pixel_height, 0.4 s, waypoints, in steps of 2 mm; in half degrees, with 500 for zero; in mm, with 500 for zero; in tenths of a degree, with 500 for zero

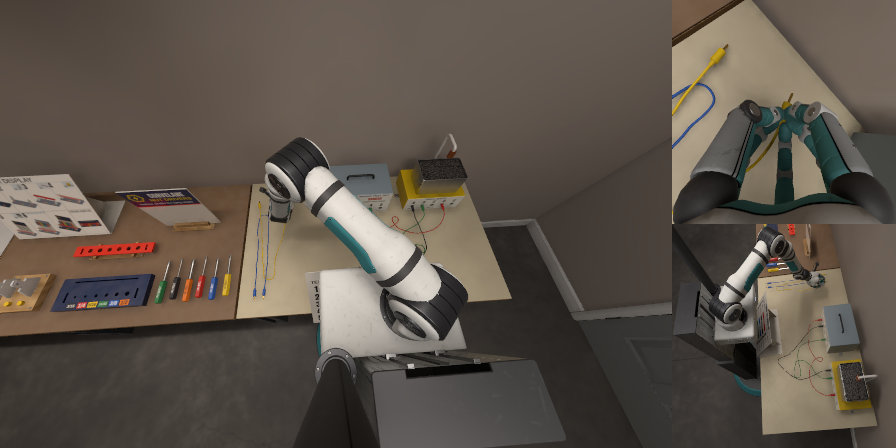R -248 890 576, -18 72 68, 98 22 3, 7, tips 0 -12 145, 11 -4 145, 7 9 145, -6 11 146, -12 -6 146. Base. Camera 1792, 0 89 45, 100 0 0

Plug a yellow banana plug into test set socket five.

R304205454501505499493t500501499i496502498m497497498r503493497l506504497 B500500500
